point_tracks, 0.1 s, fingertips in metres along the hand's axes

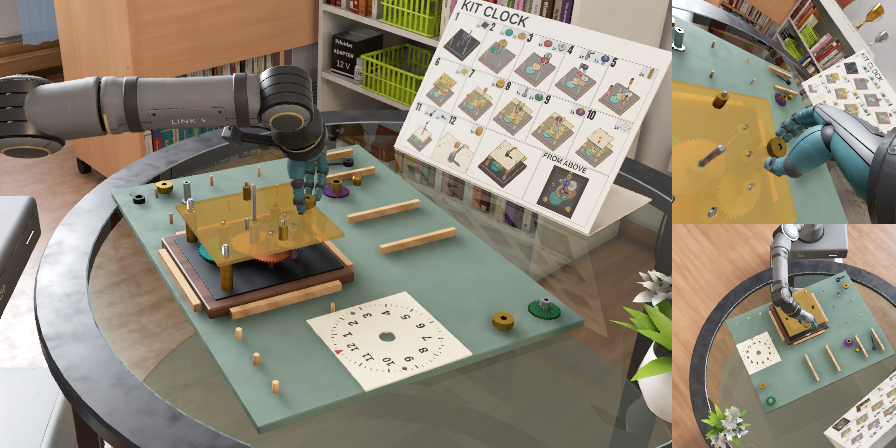R -40 -35 1184, -3 87 49, 34 -46 82, 32, tips 12 17 104, 20 62 106, 6 62 105. Base. Camera 649, 3 -87 -49
0: (307.0, 117.9, 1.125)
1: (299.2, 206.0, 1.163)
2: (313.0, 189.9, 1.206)
3 thumb: (0.012, 0.017, 0.104)
4 index: (0.020, 0.062, 0.106)
5 middle: (0.006, 0.062, 0.105)
base: (0.000, 0.000, 0.000)

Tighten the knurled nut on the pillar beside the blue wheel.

0: (306.2, 118.4, 1.125)
1: (299.7, 204.9, 1.166)
2: (311.0, 191.8, 1.201)
3 thumb: (0.012, 0.022, 0.104)
4 index: (0.020, 0.056, 0.106)
5 middle: (0.006, 0.058, 0.105)
